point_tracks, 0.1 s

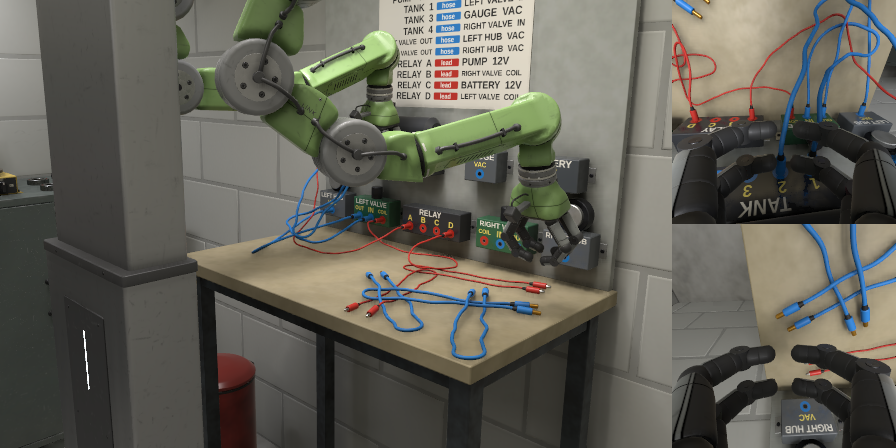R 359 61 1098, 19 89 41, -69 -18 70, 13, tips 18 -15 130, 18 14 130, -18 15 130, -18 -14 130. L 100 -147 1489, 1 92 40, -69 -28 67, 13, tips 19 15 131, 18 -14 130, -18 -14 130, -18 14 130. Base. Camera 395, 0 -98 -21
0: (537.6, 195.6, 1.049)
1: (550.1, 260.4, 1.087)
2: (532.5, 256.2, 1.110)
3: (0.018, -0.015, 0.130)
4: (0.018, 0.014, 0.130)
5: (-0.018, 0.015, 0.130)
6: (-0.018, -0.014, 0.130)
10: (378.2, 110.5, 1.441)
11: (372.2, 159.2, 1.500)
12: (382.6, 162.3, 1.478)
13: (0.019, 0.015, 0.131)
14: (0.018, -0.014, 0.130)
15: (-0.018, -0.014, 0.130)
16: (-0.018, 0.014, 0.130)
base: (0.000, 0.000, 0.000)

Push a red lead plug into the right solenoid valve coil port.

0: (527.4, 201.0, 1.100)
1: (539.0, 266.4, 1.123)
2: (526.4, 261.0, 1.153)
4: (0.018, 0.015, 0.130)
5: (-0.018, 0.014, 0.131)
6: (-0.018, -0.015, 0.130)
10: (359.7, 105.5, 1.434)
11: (355.5, 154.6, 1.494)
12: (365.4, 157.7, 1.469)
13: (0.019, 0.016, 0.131)
14: (0.018, -0.016, 0.131)
15: (-0.018, -0.016, 0.131)
16: (-0.018, 0.015, 0.130)
